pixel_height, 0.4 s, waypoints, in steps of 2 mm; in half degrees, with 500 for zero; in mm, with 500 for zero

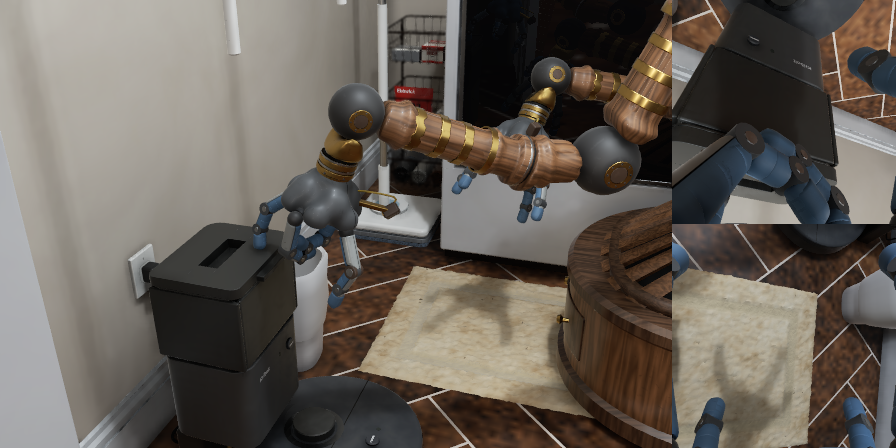R 312 633 1400, -44 81 -39, -59 6 80, 195, tips 0 -110 179, 109 0 179, 0 109 179, -109 0 179. L -84 576 1027, -36 93 4, 72 30 -63, 149, tips 0 82 179, -26 0 110, -1 -87 178, 15 0 140. Camera 1013, -2 44 90, 100 4 0

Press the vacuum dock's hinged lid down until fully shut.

R494199190 L298274213499500498490i500500503m501502501r506500491
